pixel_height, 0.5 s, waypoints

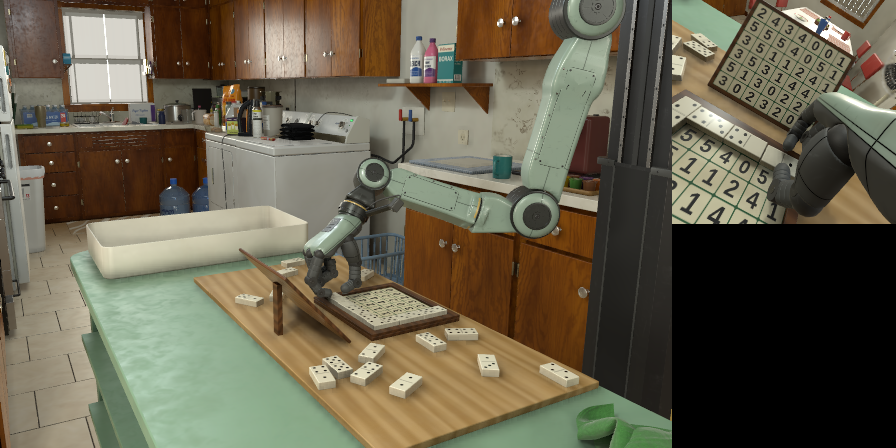R -1 411 1158, 9 99 -15, -86 0 -51, 11, tips 22 34 129, 24 76 131, 8 54 75, -14 51 67. Camera 446, 0 22 98, 100 0 0

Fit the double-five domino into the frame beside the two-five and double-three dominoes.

R335293040500500500505t500497500i499505500m500499511r500497511
